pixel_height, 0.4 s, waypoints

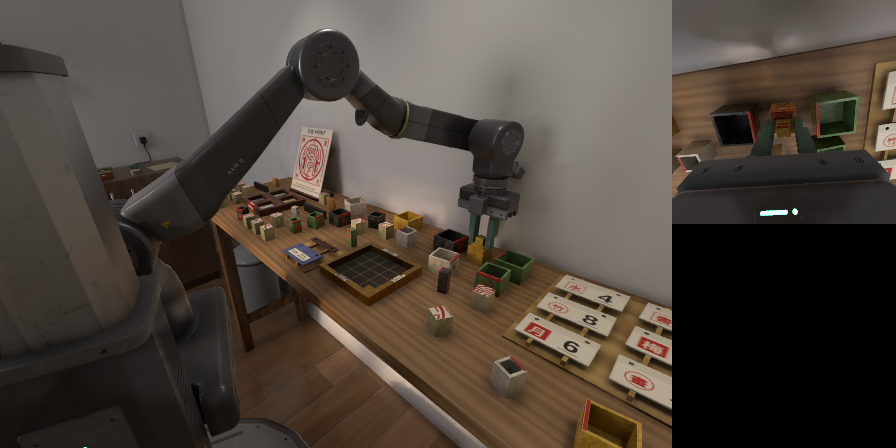R 311 342 633, -1 100 0, 57 0 -82, 28. Base. Camera 396, -2 41 91, 100 6 0

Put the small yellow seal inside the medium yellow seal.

R481239054500500500519 B500500500
